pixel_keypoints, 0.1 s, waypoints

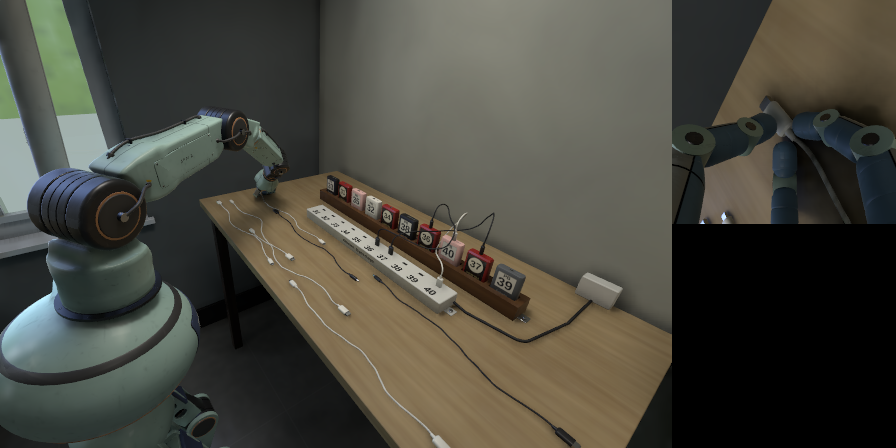R -321 -138 1362, -44 34 83, 40 90 -15, 14, tips 0 -14 146, 13 8 147, -12 8 147. Base. Camera 556, 3 -88 -48

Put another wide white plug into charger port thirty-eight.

R431433504423449503424455504t500504501i495498501m504497500 B499500500
